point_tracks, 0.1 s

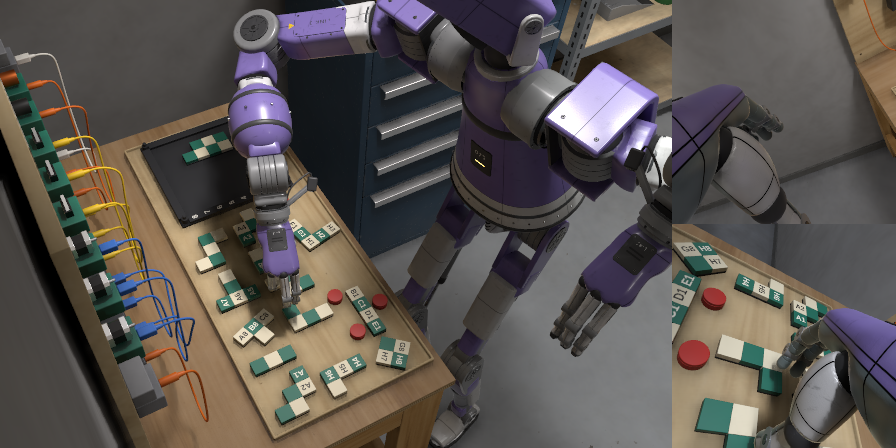R -92 112 1454, -2 63 78, 18 77 -62, 62, tips 15 8 125, 24 85 125, 6 85 125, -10 40 66. L 328 110 986, -2 63 78, 76 -49 42, 96, tips 15 12 123, 21 -106 124, 4 -106 125, -13 -107 122. Base. Camera 1260, 2 -63 -77
0: (284.5, 243.8, 1.361)
1: (283.4, 264.9, 1.479)
2: (289.6, 299.9, 1.429)
3: (0.015, 0.008, 0.125)
4: (0.024, 0.085, 0.125)
5: (0.006, 0.085, 0.125)
6: (-0.010, 0.040, 0.066)
10: (617.7, 252.4, 0.893)
11: (616.3, 284.5, 1.011)
12: (560.3, 332.9, 0.962)
13: (0.015, 0.012, 0.123)
14: (0.021, -0.106, 0.124)
15: (0.004, -0.106, 0.125)
16: (-0.013, -0.107, 0.122)
base: (0.000, 0.000, 0.000)

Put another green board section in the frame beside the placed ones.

0: (291.4, 261.9, 1.344)
1: (284.7, 282.9, 1.461)
2: (301.2, 316.6, 1.414)
10: (617.9, 252.5, 0.893)
11: (616.4, 284.7, 1.010)
12: (560.4, 333.0, 0.962)
